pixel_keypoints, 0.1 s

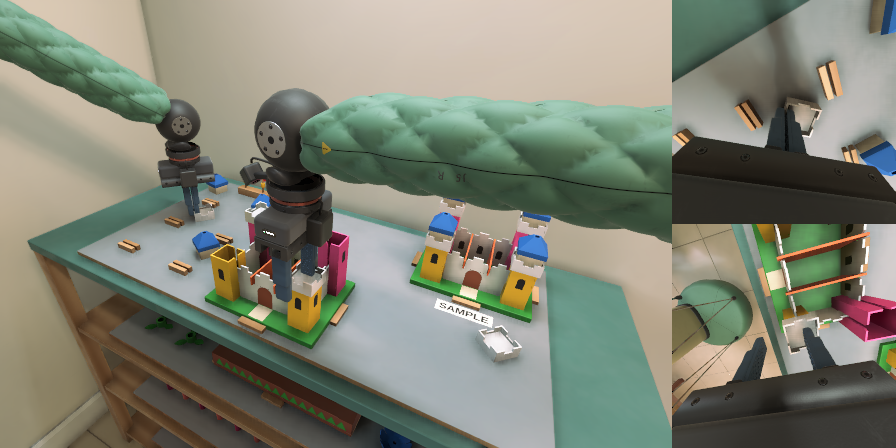R -56 77 487, -5 86 51, 45 -44 78, 52. L -341 -36 830, -5 86 51, 90 -18 39, 2. Base. Camera 441, 5 -86 -51

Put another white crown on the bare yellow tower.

R457436505443574504472535503 L349405499361475498355477501 B500500500
